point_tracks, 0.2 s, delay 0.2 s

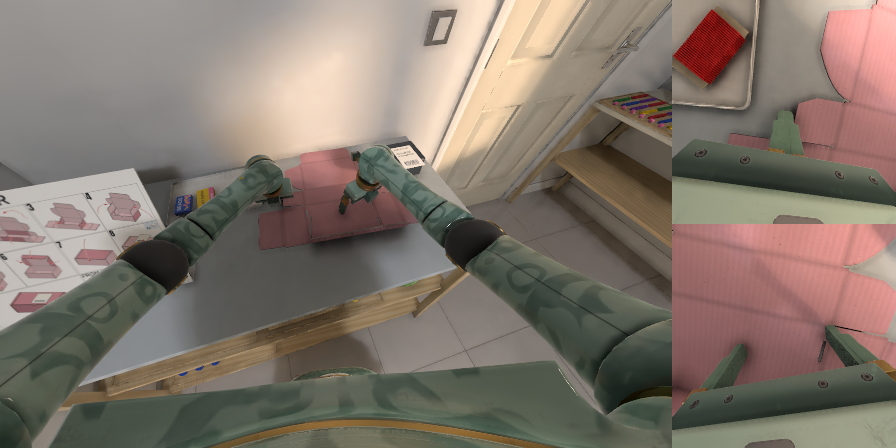R 67 -72 741, -16 39 91, 81 -48 35, 110. L -192 -78 745, -9 21 97, 98 -17 12, 0. Base. Camera 1356, 0 -59 -81
0: (365.5, 181.0, 0.632)
1: (339.7, 210.3, 0.719)
2: (370.1, 192.8, 0.764)
10: (270.1, 186.5, 0.628)
11: (280.2, 199.2, 0.746)
12: (274.1, 200.2, 0.744)
base: (0.000, 0.000, 0.000)

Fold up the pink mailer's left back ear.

0: (365.6, 184.9, 0.642)
1: (340.5, 214.1, 0.728)
2: (370.3, 196.3, 0.774)
10: (272.1, 184.7, 0.625)
11: (282.9, 197.4, 0.743)
12: (276.9, 198.4, 0.741)
base: (0.000, 0.000, 0.001)
